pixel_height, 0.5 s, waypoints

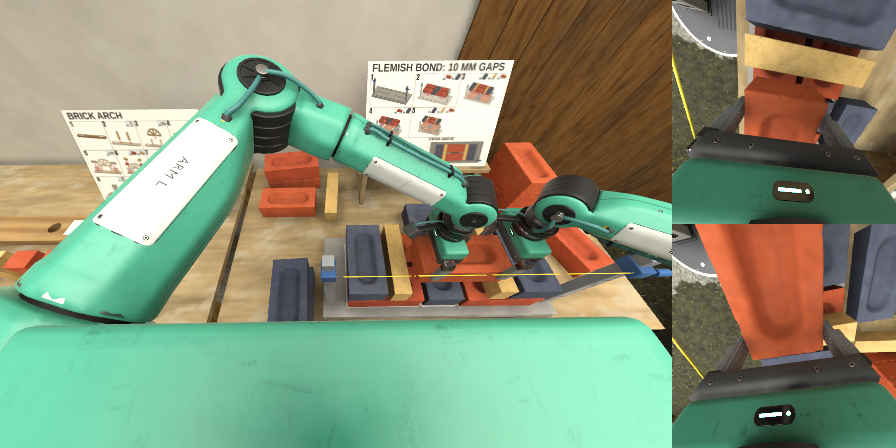R 392 510 250, -1 100 0, -2 0 100, 102. L 233 511 247, -1 100 0, -2 0 100, 102. Base. Head -1 56. Camera 739, 0 83 56, 100 0 0

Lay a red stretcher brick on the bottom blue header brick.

R487258204499500499490 L425258204501500499490 B500500500
